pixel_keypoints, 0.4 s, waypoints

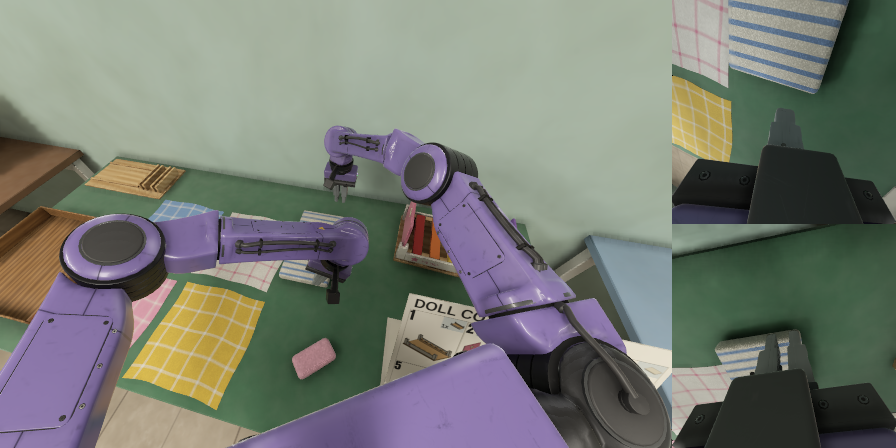R 15 -90 824, 0 62 79, 98 17 -13, 13. L -47 141 642, -34 52 78, 92 37 15, 0. Base. Head -18 52. Camera 687, 0 -62 -79

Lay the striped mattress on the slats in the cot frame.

R504431543499469538508471538 L496563556485592548478588548 B500500500
